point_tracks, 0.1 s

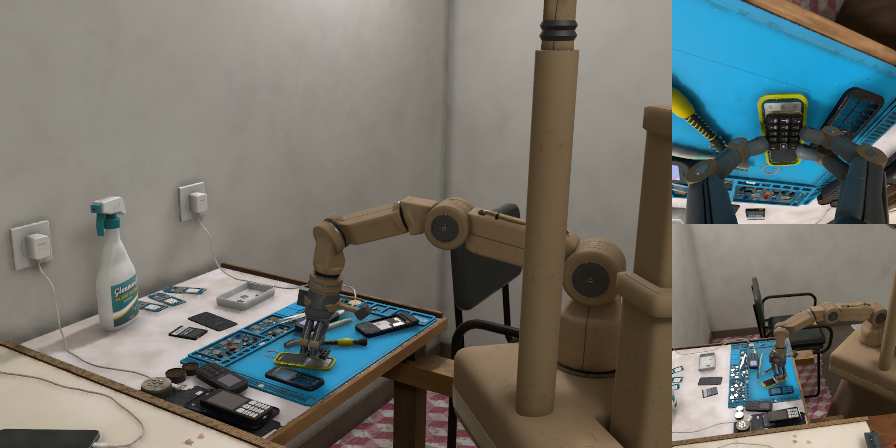R -41 234 1398, -16 95 26, -24 22 -95, 26, tips 0 -21 108, 10 20 109, -10 17 109. Camera 614, -1 -97 -26
0: (323.0, 290.6, 1.366)
1: (315.8, 347.4, 1.419)
2: (309.0, 356.8, 1.376)
3: (0.000, -0.021, 0.108)
4: (0.010, 0.020, 0.109)
5: (-0.010, 0.017, 0.109)

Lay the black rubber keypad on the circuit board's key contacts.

0: (322.0, 292.2, 1.370)
1: (314.3, 351.1, 1.413)
2: (310.3, 357.4, 1.384)
3: (0.000, -0.016, 0.105)
4: (0.010, 0.017, 0.107)
5: (-0.010, 0.013, 0.107)
